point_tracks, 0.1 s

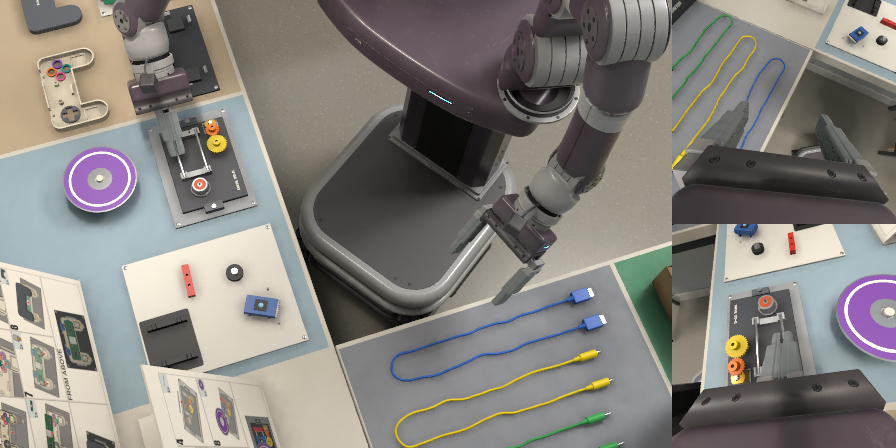R -267 -128 1667, 20 91 37, -95 28 -16, 3. L 218 72 1522, -54 68 49, -59 -72 36, 94. Base. Camera 1521, 4 -40 -92
0: (155.1, 76.6, 1.622)
1: (181.2, 144.0, 1.669)
2: (167.9, 147.7, 1.665)
10: (528.8, 216.1, 1.464)
11: (454.9, 243.0, 1.543)
12: (503.0, 298.6, 1.502)
base: (0.000, 0.000, 0.000)

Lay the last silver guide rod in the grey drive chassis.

0: (155.0, 76.9, 1.623)
1: (180.3, 144.7, 1.669)
2: (168.4, 147.9, 1.666)
10: (528.7, 216.1, 1.464)
11: (454.8, 243.1, 1.543)
12: (502.9, 298.6, 1.502)
